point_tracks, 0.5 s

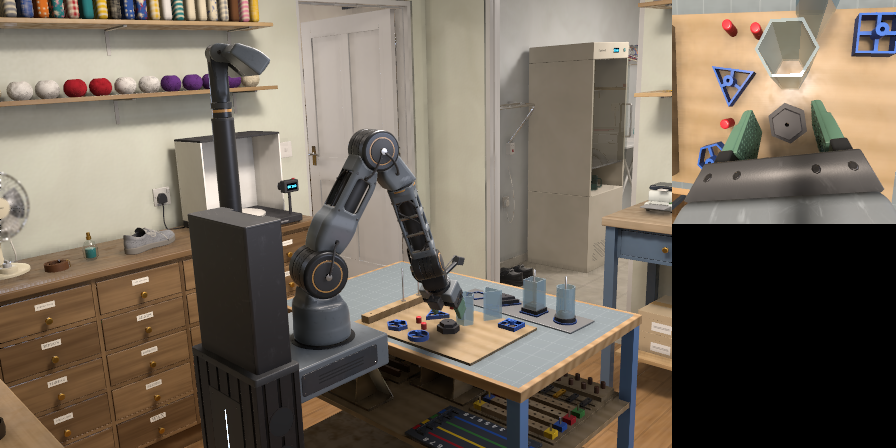R 309 232 1751, 39 68 62, 80 8 -59, 63. Base. Camera 695, -6 -97 -22
0: (435.0, 280.4, 1.677)
1: (434.5, 305.2, 1.776)
2: (461.8, 310.1, 1.727)
base: (0.000, 0.000, 0.000)

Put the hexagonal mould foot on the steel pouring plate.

0: (434.9, 284.5, 1.680)
1: (434.4, 309.1, 1.779)
2: (461.7, 314.0, 1.730)
